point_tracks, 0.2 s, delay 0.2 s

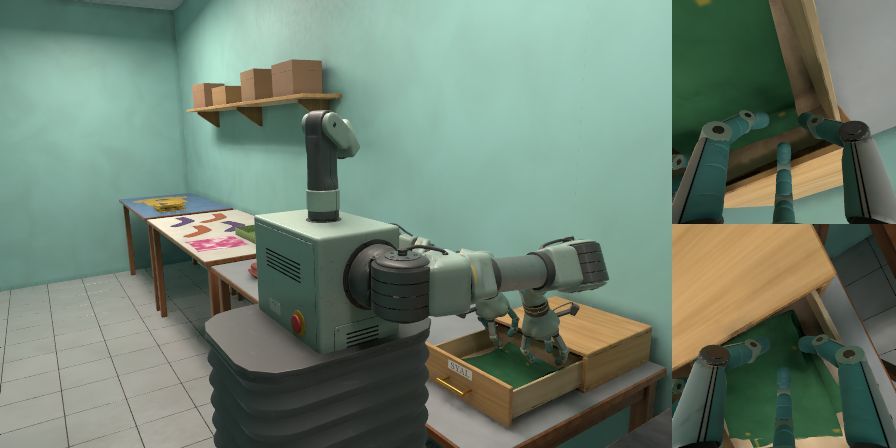R 552 343 1290, 35 86 37, -41 50 -76, 39, tips 0 -27 147, 24 14 147, -24 14 147. L 470 320 1419, 34 86 37, -52 -15 84, 39, tips 0 27 146, 24 -14 147, -24 -14 147. Base. Camera 691, -3 -98 -20
0: (538.3, 318.5, 1.245)
1: (548.1, 347.1, 1.313)
2: (546.2, 363.0, 1.268)
3: (0.000, -0.027, 0.147)
4: (0.024, 0.014, 0.147)
5: (-0.024, 0.014, 0.147)
10: (489.8, 301.0, 1.374)
11: (491.1, 331.2, 1.444)
12: (507.7, 338.3, 1.394)
13: (0.000, 0.027, 0.146)
14: (0.024, -0.014, 0.147)
15: (-0.024, -0.014, 0.147)
base: (0.000, 0.000, 0.000)

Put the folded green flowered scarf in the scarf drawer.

0: (537.9, 312.8, 1.242)
1: (547.7, 342.2, 1.308)
2: (545.5, 357.7, 1.263)
3: (0.000, -0.028, 0.147)
4: (0.023, 0.014, 0.147)
5: (-0.025, 0.014, 0.146)
10: (489.7, 296.4, 1.371)
11: (490.8, 327.0, 1.441)
12: (507.3, 334.1, 1.391)
14: (0.024, -0.014, 0.146)
